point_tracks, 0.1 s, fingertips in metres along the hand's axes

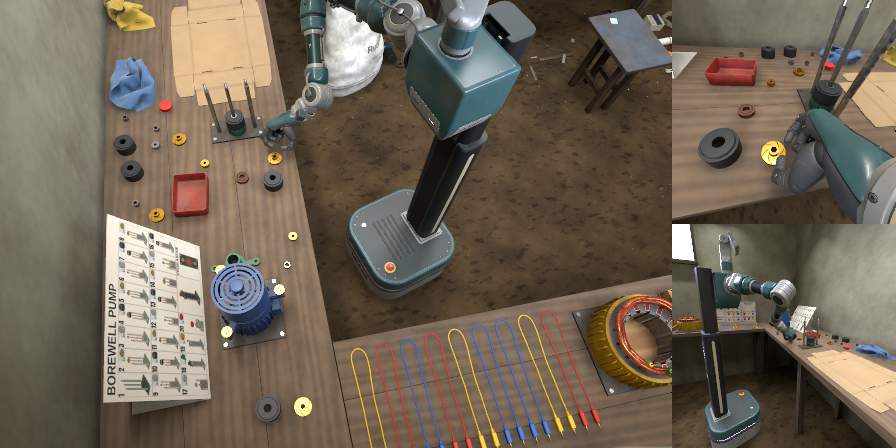R -186 -233 1440, -15 80 57, -96 -25 11, 11, tips 17 29 106, 18 65 108, 6 44 74, -10 40 66, -21 39 60. Base. Camera 2036, 3 -43 -90
0: (279.0, 113.0, 1.371)
1: (280.6, 150.1, 1.439)
2: (271.3, 147.8, 1.442)
3 thumb: (0.017, 0.029, 0.106)
4 index: (0.018, 0.065, 0.108)
5 middle: (0.006, 0.044, 0.074)
6 ring: (-0.010, 0.040, 0.066)
7 little: (-0.021, 0.039, 0.060)
base: (0.000, 0.000, 0.000)

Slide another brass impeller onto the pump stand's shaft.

0: (274.8, 115.6, 1.375)
1: (279.9, 152.5, 1.443)
2: (270.2, 151.5, 1.444)
7 little: (-0.021, 0.039, 0.059)
